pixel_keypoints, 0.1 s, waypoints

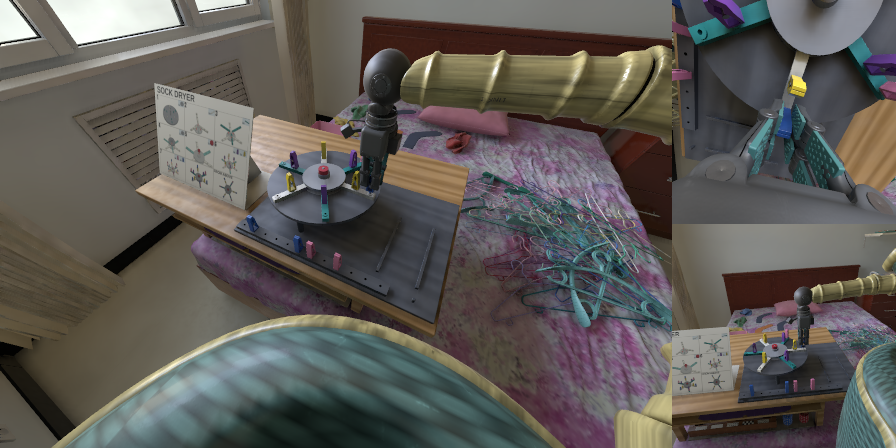R 94 -117 586, 0 65 76, 48 -67 57, 13. Camera 523, 0 -65 -76

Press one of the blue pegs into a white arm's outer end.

R541372512533439517536433504
